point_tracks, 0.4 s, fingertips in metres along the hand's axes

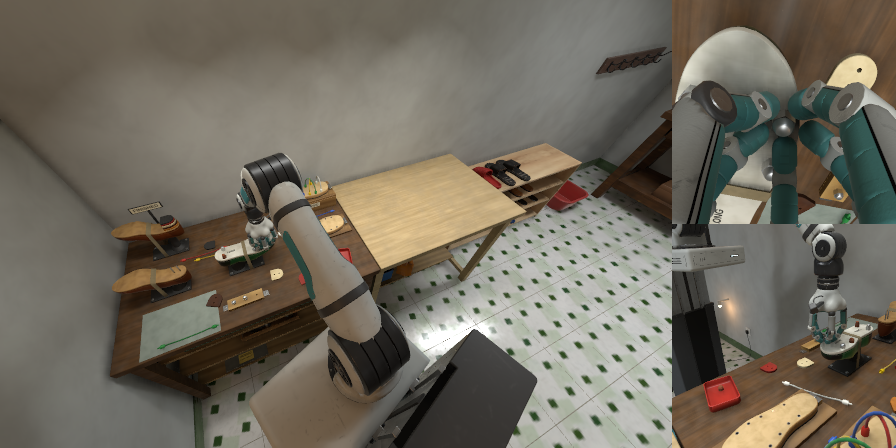R -300 81 1060, 0 67 75, -23 73 -65, 21, tips 0 -18 147, 18 -6 147, 11 15 147, -10 15 147, -18 -6 147. Base. Camera 978, 0 -66 -75
0: (257.5, 223.4, 0.970)
1: (266.0, 238.6, 1.073)
2: (262.0, 246.1, 1.047)
3 thumb: (0.000, -0.018, 0.147)
4 index: (0.018, -0.006, 0.147)
5 middle: (0.011, 0.015, 0.147)
6 ring: (-0.010, 0.015, 0.147)
7 little: (-0.018, -0.006, 0.147)
base: (0.000, 0.000, 0.000)

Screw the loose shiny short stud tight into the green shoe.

0: (257.6, 223.5, 0.971)
1: (263.3, 239.6, 1.070)
2: (264.8, 245.2, 1.051)
3 thumb: (0.000, -0.013, 0.147)
4 index: (0.013, -0.004, 0.147)
5 middle: (0.008, 0.011, 0.147)
6 ring: (-0.007, 0.010, 0.147)
7 little: (-0.012, -0.004, 0.147)
